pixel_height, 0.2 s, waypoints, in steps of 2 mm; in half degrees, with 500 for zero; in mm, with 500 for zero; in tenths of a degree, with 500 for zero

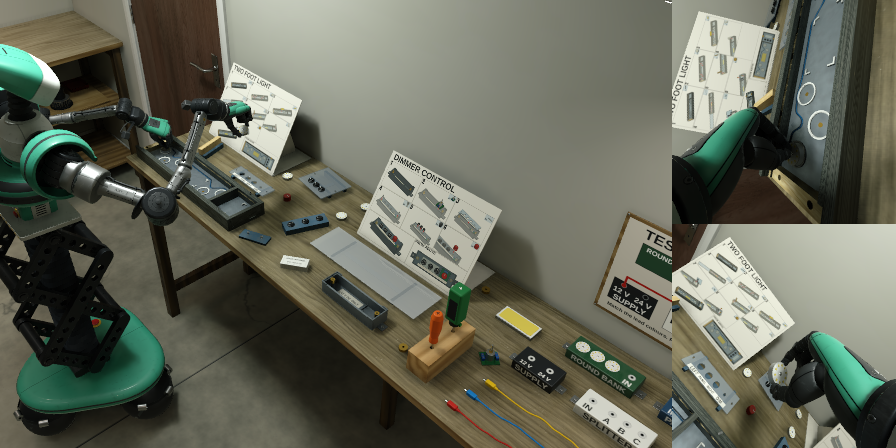R -289 1070 1842, 28 94 21, 43 -32 85, 20, tips 15 22 124, 15 69 125, 7 45 63, -10 43 56, -22 42 51. L -633 1313 2120, 5 94 35, -100 4 5, 0, tips 11 -43 124, 17 -50 125, 7 -45 63, -10 -42 57, -22 -41 52. Base. Camera 2232, 1 62 78, 100 -2 0

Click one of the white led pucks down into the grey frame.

R242127581500500500485t500512498i502489497m500499500r500500500l500500500 L165144460500500501500t506475488i504520489m500499498r500499498l500499500 B500500500
